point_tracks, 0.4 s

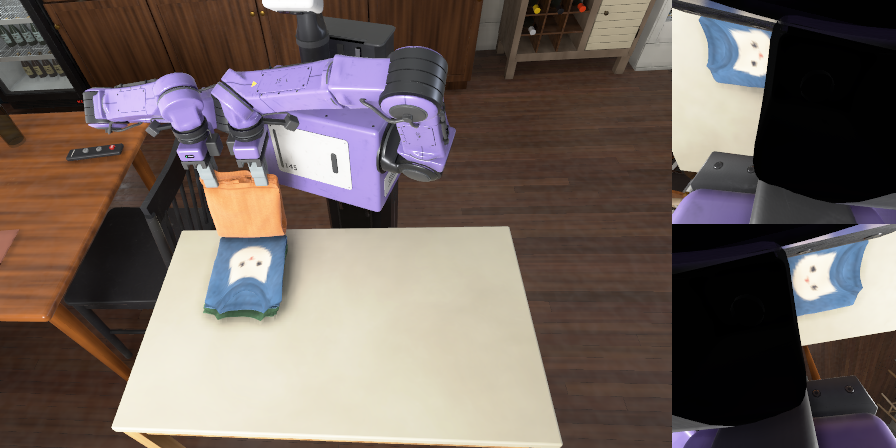R -275 -98 988, 9 66 75, -6 75 -65, 7. L -162 -101 976, 9 66 75, 6 -75 65, 6. Base. Camera 894, -9 -64 -76
0: (193.2, 135.1, 0.898)
1: (212.5, 174.4, 0.997)
2: (209.7, 182.8, 0.979)
10: (248.0, 132.7, 0.886)
11: (261.9, 173.0, 0.985)
12: (259.9, 181.2, 0.968)
base: (0.000, 0.000, 0.000)

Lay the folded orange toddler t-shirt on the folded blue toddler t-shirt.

0: (190.3, 151.7, 0.882)
1: (211.0, 186.5, 0.985)
2: (209.1, 193.6, 0.974)
10: (245.9, 149.8, 0.871)
11: (260.8, 185.4, 0.974)
12: (259.5, 192.5, 0.962)
